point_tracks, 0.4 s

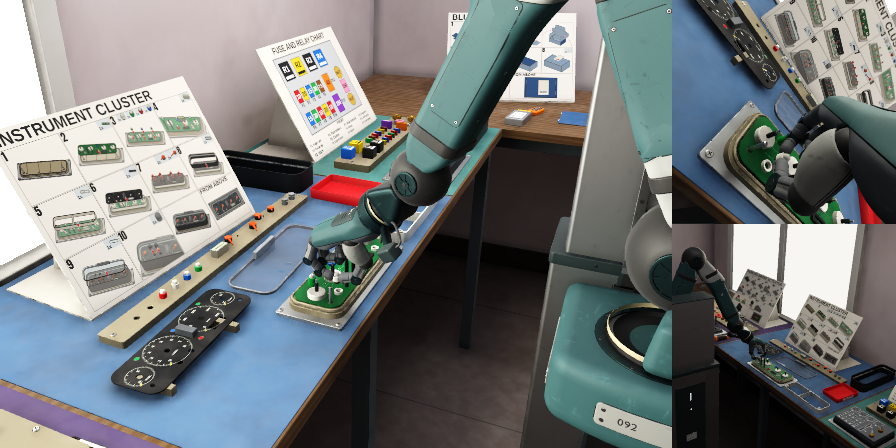R 2 85 915, 3 79 61, -91 -23 34, 1, tips 18 35 106, 19 57 108, 7 45 63. Base. Camera 514, -1 -90 -43
0: (334.0, 216.2, 0.842)
1: (342.7, 281.7, 0.912)
2: (329.8, 278.0, 0.919)
3: (0.018, 0.035, 0.106)
4: (0.019, 0.057, 0.108)
5: (0.007, 0.045, 0.063)
base: (0.000, 0.000, 0.000)

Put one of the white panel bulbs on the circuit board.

0: (335.4, 220.2, 0.846)
1: (344.6, 285.0, 0.916)
2: (332.2, 281.4, 0.924)
3: (0.018, 0.037, 0.105)
4: (0.019, 0.054, 0.106)
5: (0.007, 0.044, 0.065)
